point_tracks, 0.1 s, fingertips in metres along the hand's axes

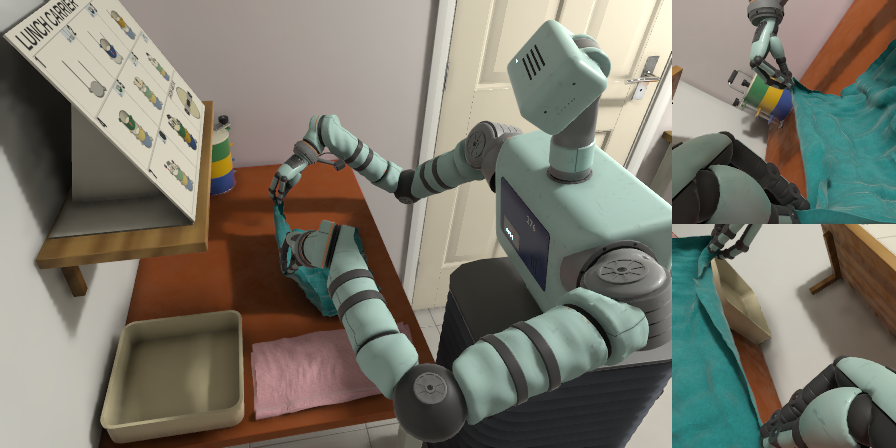R -137 -58 1144, -37 83 42, -57 16 -81, 0, tips 12 36 105, 17 41 105, 3 39 106. L -91 85 948, -32 68 66, 42 73 -55, 0, tips 10 -34 105, 19 -39 104, 3 -41 107. Base. Camera 753, 1 -80 -59
0: (294.7, 154.5, 1.093)
1: (280.8, 198.3, 1.152)
2: (275.3, 199.3, 1.136)
3 thumb: (0.012, 0.036, 0.105)
4 index: (0.017, 0.041, 0.105)
5 middle: (0.003, 0.039, 0.106)
10: (306.4, 224.6, 0.869)
11: (291.1, 269.3, 0.942)
12: (287.5, 261.6, 0.953)
13 thumb: (0.010, -0.034, 0.105)
14 index: (0.019, -0.039, 0.104)
15 middle: (0.003, -0.041, 0.107)
base: (0.000, 0.000, 0.000)

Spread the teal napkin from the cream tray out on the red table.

0: (282.8, 165.7, 1.104)
1: (269.2, 208.1, 1.164)
2: (263.6, 209.4, 1.147)
3 thumb: (0.013, 0.050, 0.101)
4 index: (0.017, 0.034, 0.103)
5 middle: (0.004, 0.035, 0.103)
10: (291.9, 236.8, 0.882)
11: (277.3, 280.5, 0.953)
12: (273.9, 272.8, 0.964)
13 thumb: (0.014, -0.049, 0.100)
14 index: (0.016, -0.031, 0.101)
15 middle: (0.004, -0.034, 0.103)
